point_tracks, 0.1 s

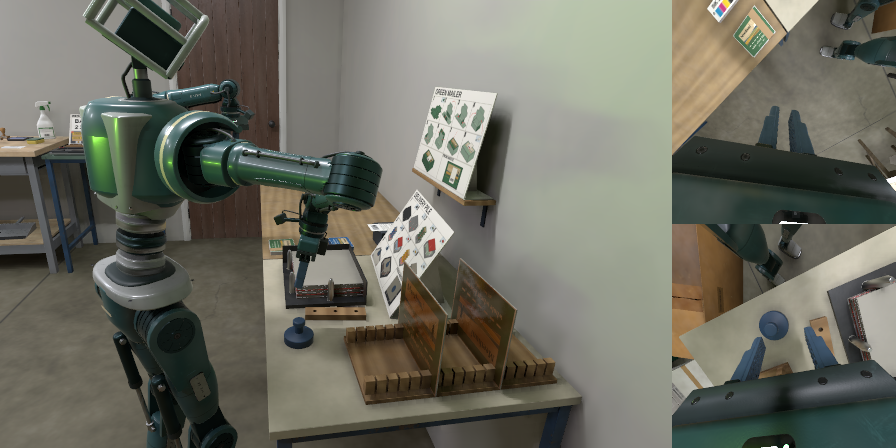R -89 134 1055, -24 92 31, 2 -31 95, 55. L -362 -254 1467, -4 94 35, -70 22 -68, 15. Base. Camera 651, 4 -94 -34
0: (310.3, 232.7, 1.018)
1: (298.1, 283.0, 1.019)
2: (301.2, 270.0, 1.091)
10: (230.0, 115.3, 1.425)
11: (227.3, 151.0, 1.455)
12: (236.0, 149.9, 1.479)
base: (0.000, 0.000, 0.000)

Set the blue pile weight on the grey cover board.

0: (312.9, 254.3, 0.995)
1: (300.6, 305.9, 0.995)
2: (298.4, 290.3, 1.065)
10: (230.0, 115.3, 1.425)
11: (227.3, 151.0, 1.455)
12: (236.0, 150.0, 1.479)
